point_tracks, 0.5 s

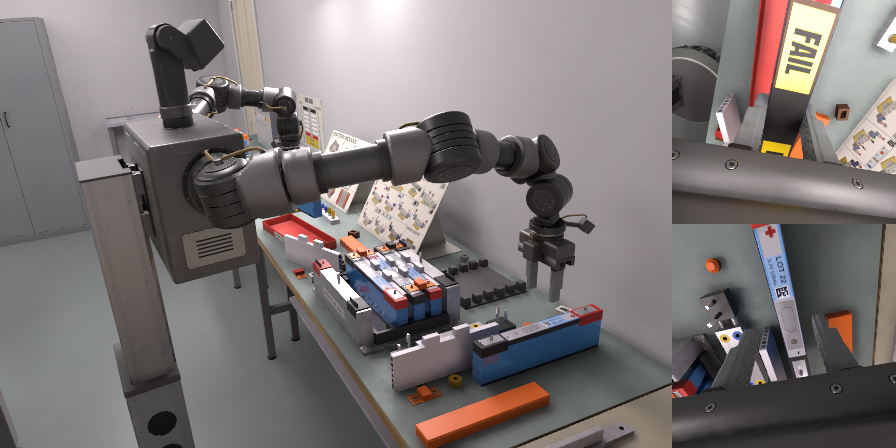R 434 137 1105, 8 93 36, 36 31 -88, 56. L -144 -142 1840, 8 94 34, 86 -24 45, 32. Base. Camera 726, -8 -93 -36
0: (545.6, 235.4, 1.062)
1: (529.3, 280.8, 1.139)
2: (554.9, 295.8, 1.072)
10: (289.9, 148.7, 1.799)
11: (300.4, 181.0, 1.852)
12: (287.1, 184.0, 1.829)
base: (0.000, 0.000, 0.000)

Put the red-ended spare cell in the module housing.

0: (545.7, 235.7, 1.061)
1: (529.4, 281.1, 1.137)
2: (555.1, 296.3, 1.070)
10: (288.6, 155.9, 1.841)
11: (296.7, 187.6, 1.892)
12: (287.6, 189.8, 1.875)
